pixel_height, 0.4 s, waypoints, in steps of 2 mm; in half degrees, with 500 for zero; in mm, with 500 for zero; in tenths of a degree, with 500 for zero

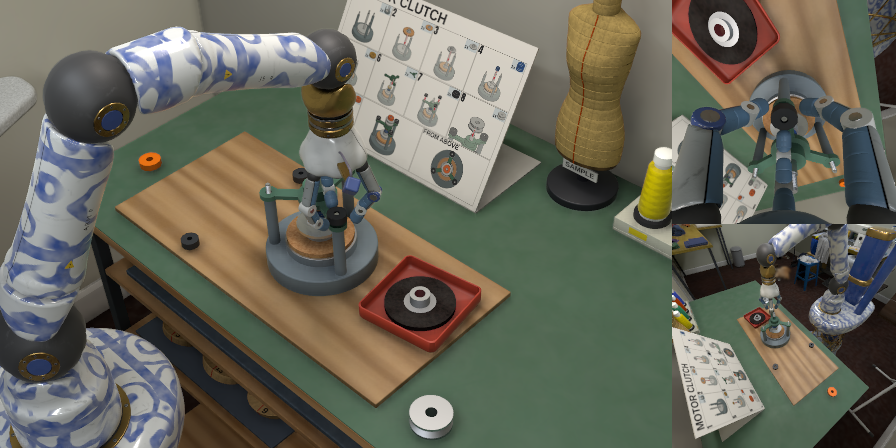R -49 914 1075, 0 100 0, -97 0 24, 37, tips 0 -27 146, 23 13 146, -23 13 146. Base. Camera 1872, -4 66 75, 100 5 0

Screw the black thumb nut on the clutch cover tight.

R336211479500433500489t500509500i495497500m505497500 B500500500
